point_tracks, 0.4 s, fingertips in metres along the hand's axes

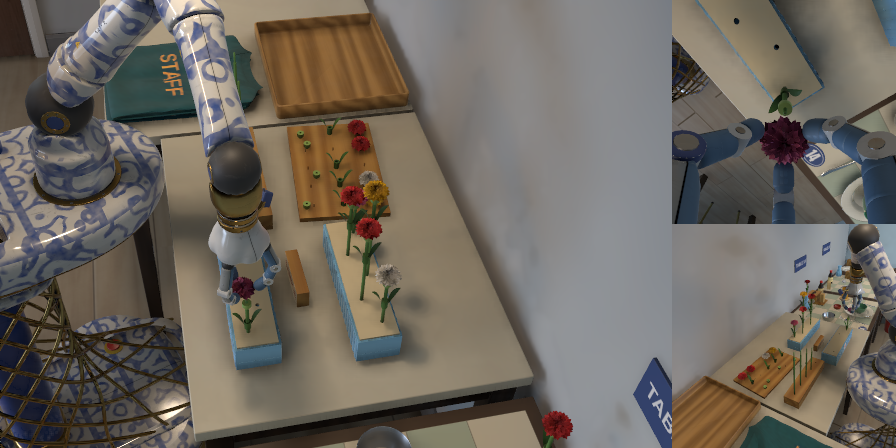R -151 97 1330, -4 69 72, 61 59 -53, 36, tips 0 -26 146, 22 13 146, -23 13 146. Base. Camera 1225, 4 -70 -72
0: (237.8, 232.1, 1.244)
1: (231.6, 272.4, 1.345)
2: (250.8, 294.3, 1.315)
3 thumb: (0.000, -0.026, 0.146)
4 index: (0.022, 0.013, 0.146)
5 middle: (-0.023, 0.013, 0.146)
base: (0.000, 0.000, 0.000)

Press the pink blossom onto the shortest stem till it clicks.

0: (238.7, 232.4, 1.247)
1: (235.0, 275.6, 1.344)
2: (249.1, 291.7, 1.322)
3 thumb: (0.000, -0.022, 0.145)
4 index: (0.017, 0.010, 0.144)
5 middle: (-0.017, 0.011, 0.144)
